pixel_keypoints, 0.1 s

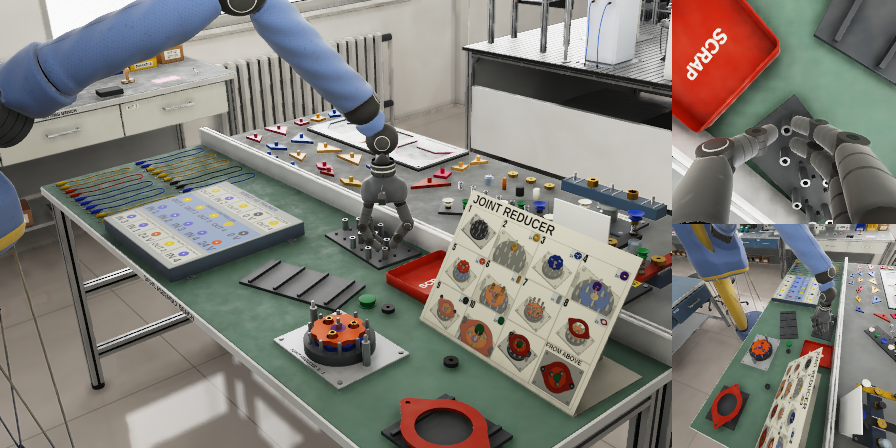R 123 42 1942, 6 91 41, -98 -2 18, 15, tips 0 -19 177, 15 18 178, -15 19 178. Base. Camera 905, -6 -91 -41

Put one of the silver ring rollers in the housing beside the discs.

R547465503555531503543531502t500505500i500495500m500497500 B500500500
